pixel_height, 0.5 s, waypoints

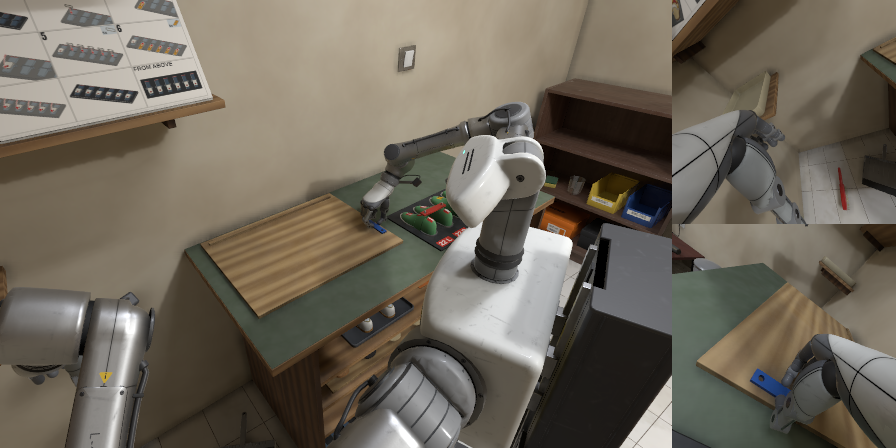R 112 744 1097, -2 100 -1, -83 -3 -56, 5, tips 17 36 122, 18 66 123, 7 47 78, -11 44 69. L -395 512 353, 0 100 0, 84 0 -54, 104, tips 9 10 133, 25 -112 135, 7 -113 135, -11 -113 131. Base. Camera 761, -1 56 83, 100 3 0

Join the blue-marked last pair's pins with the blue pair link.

R383203087498513500495t500508498i501492498m500500495r500501494 L078383250500500500500 B500500500
